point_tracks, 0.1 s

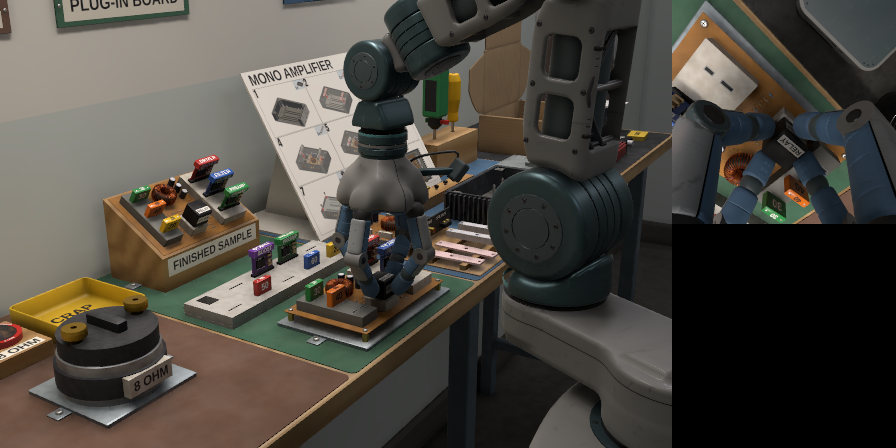R 58 68 1036, 1 96 29, -56 25 -79, 30, tips 0 -24 156, 24 0 157, 0 25 157, -25 0 157. Base. Camera 450, -2 -95 -32
0: (381.4, 184.6, 1.001)
1: (391.0, 271.1, 1.056)
2: (370.5, 282.9, 1.017)
3: (0.000, -0.024, 0.156)
4: (0.024, 0.000, 0.157)
5: (0.000, 0.025, 0.157)
6: (-0.025, 0.000, 0.157)
base: (0.000, 0.000, 0.000)

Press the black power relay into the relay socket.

0: (381.4, 183.5, 1.001)
1: (391.7, 269.7, 1.057)
2: (369.7, 282.3, 1.015)
3: (0.000, -0.026, 0.156)
4: (0.026, 0.000, 0.157)
5: (0.000, 0.026, 0.157)
6: (-0.027, 0.000, 0.157)
